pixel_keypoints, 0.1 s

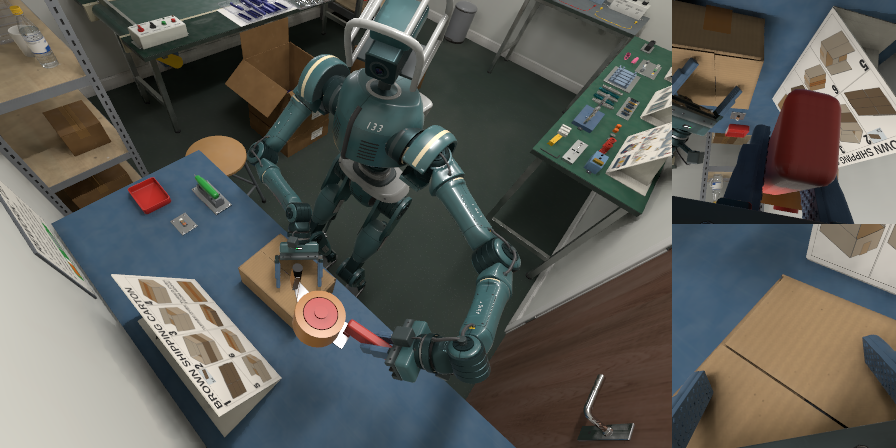R -110 175 962, -1 100 7, -99 0 -14, 110. L 73 255 695, -74 11 66, -51 54 -67, 22. Base. Camera 1019, 11 -56 -82

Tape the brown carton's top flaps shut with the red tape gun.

R462530509483587513440589514 L578678430523667457529658437 B500500500
